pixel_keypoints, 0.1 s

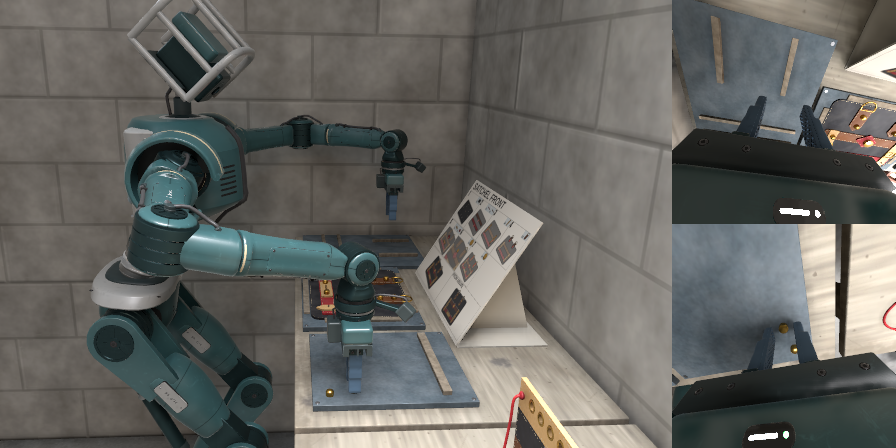R 30 264 968, -1 96 27, 7 27 -96, 27. L 158 -30 1640, -2 96 26, 6 26 -96, 48. Base. Camera 539, 2 -96 -27

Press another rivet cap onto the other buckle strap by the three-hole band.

R518641503515726503518748503 L555422500555487500552479500 B500500500
